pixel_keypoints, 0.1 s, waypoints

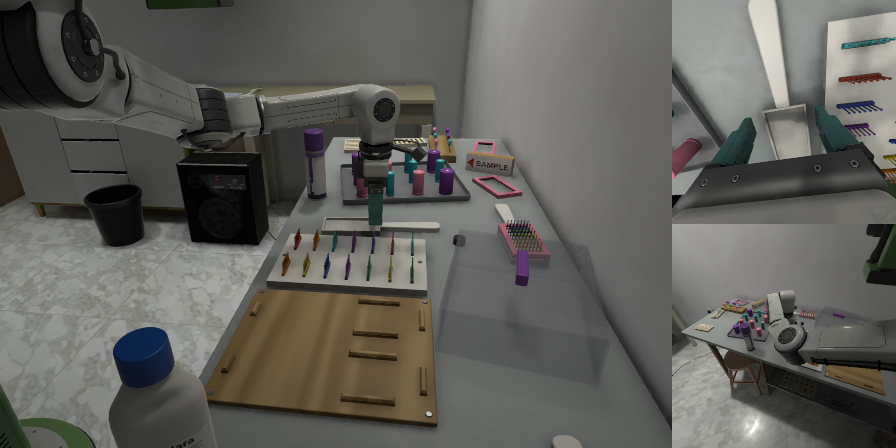R 86 -30 990, 3 89 45, -9 45 -89, 83. Base. Camera 1314, -3 -89 -45

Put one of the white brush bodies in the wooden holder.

R539404502539468502538498502 B500499500
